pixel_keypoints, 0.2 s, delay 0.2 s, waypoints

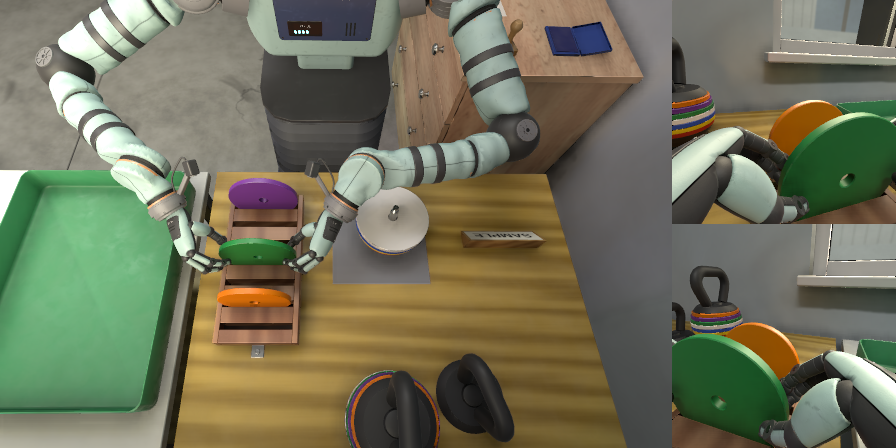R -207 56 668, 69 38 61, -5 88 -48, 18, tips 12 24 104, 20 54 105, 5 54 105. L -85 56 671, -75 36 55, -7 -88 47, 18, tips 12 -24 104, 20 -55 105, 5 -54 105. Base. Camera 715, 2 -42 -91

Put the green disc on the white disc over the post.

R325508499391532498387555502t500504500i500496500m500496500 L502511499454531498454555502t500496500i500503500m500503500 B501501500
